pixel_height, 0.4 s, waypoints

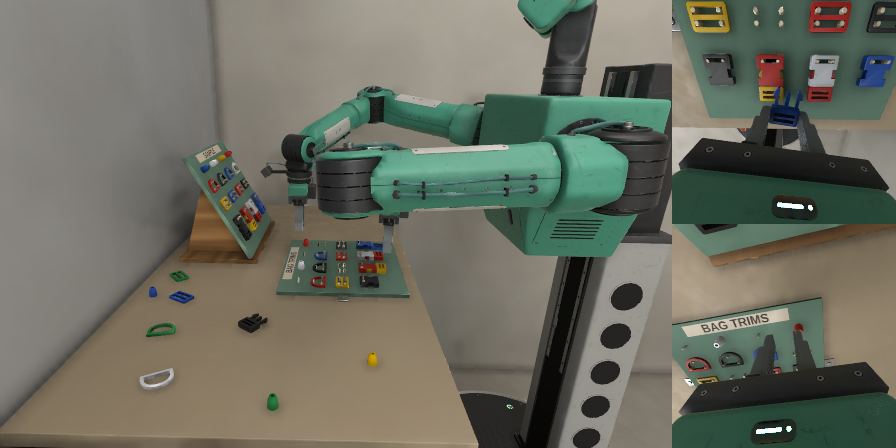R -92 369 1060, 0 100 0, 1 0 100, 26. L 140 381 951, -1 100 -1, 18 2 98, 37. Base. Camera 453, 1 33 95, 100 -2 0

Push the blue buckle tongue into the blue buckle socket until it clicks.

R299223084500500500500 L387233064501484500463
